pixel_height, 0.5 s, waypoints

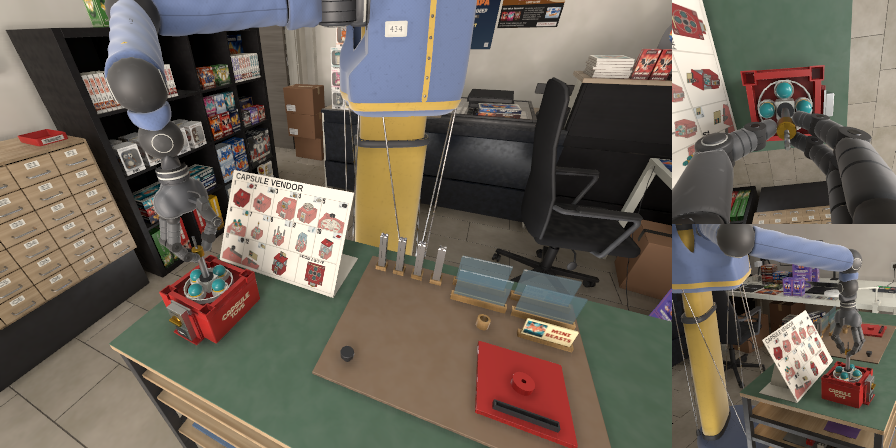R -340 438 579, 0 100 -1, -58 -1 -81, 17, tips 0 -21 176, 15 20 178, -15 18 178. Base. Camera 650, -1 55 84, 100 2 0

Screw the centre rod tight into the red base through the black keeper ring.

R196247212500404499504t500498500i500502500m500502500 B500500500
